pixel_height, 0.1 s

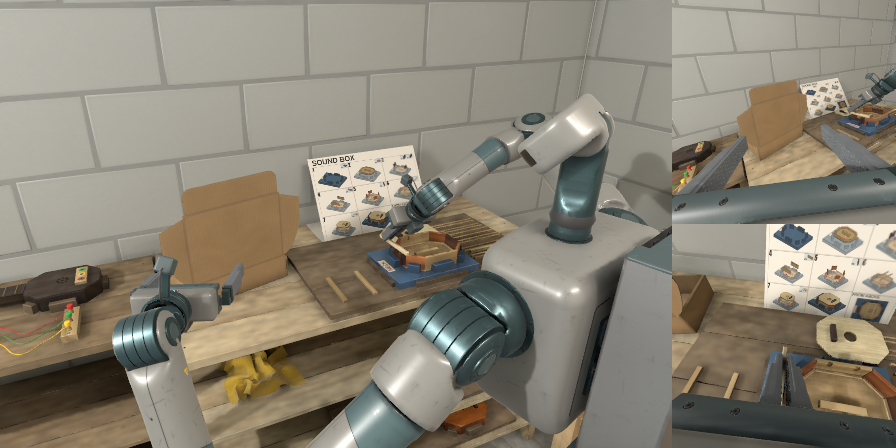R 145 617 1270, -36 71 60, 89 8 45, 7. L -258 448 777, 1 17 99, 100 -3 -1, 128. Base. Camera 737, -1 41 91, 100 2 0

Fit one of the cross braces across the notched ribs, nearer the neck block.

R405232119497504503493 L202271288500500500500 B500500500
